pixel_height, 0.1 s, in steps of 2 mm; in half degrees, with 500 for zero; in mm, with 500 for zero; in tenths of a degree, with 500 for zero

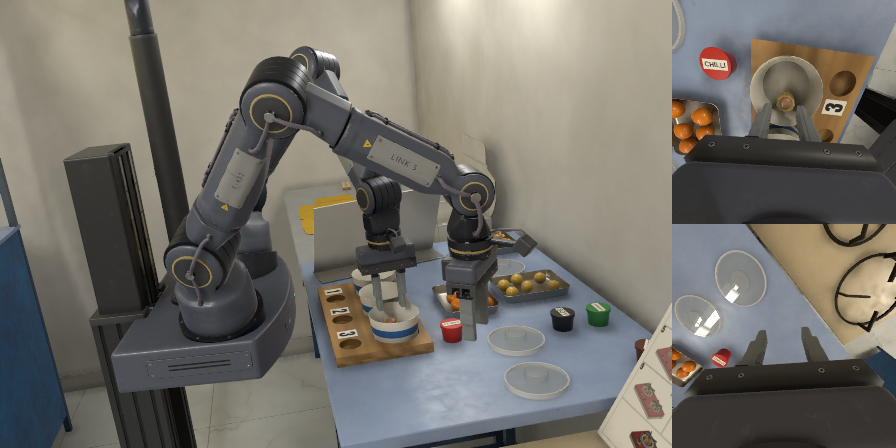R 170 481 953, 1 100 1, -50 1 -87, 49. L 49 543 1212, 1 100 -3, -99 1 -17, 35. Base. Camera 1472, -3 29 96, 99 11 0

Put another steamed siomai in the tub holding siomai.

R475323495500500500500 L399277485501505501503 B500500500
